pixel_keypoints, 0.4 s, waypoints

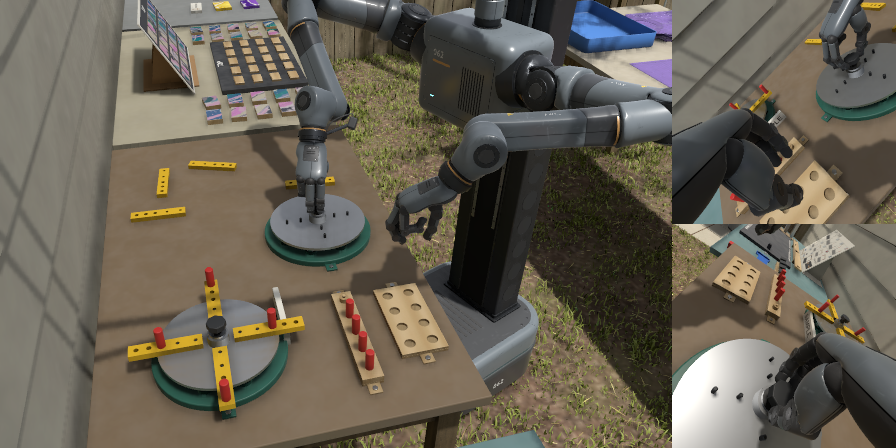R -42 -51 1411, -1 80 60, -9 59 -80, 27, tips 15 25 123, 25 68 124, 6 68 124, -14 42 57. L 151 18 1186, 0 81 58, 100 -1 1, 33, tips 17 -22 124, 26 -72 125, 6 -71 125, -13 -40 66. Base. Camera 871, 0 -81 -58

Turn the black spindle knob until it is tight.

R481399500487463493476470507t507531489i499485495m500486494r500501500 L582433500590512500565513500t500500500i500500500m500500500r500500500 B500500500
